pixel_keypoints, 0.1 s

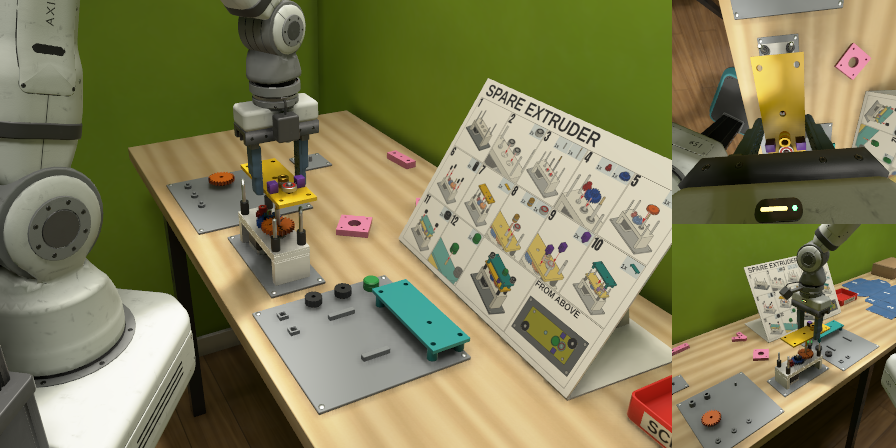R -83 -63 984, 0 88 48, 89 -22 40, 57. Base. Camera 568, 0 -88 -48

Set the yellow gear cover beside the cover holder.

R450327475433453478474439475
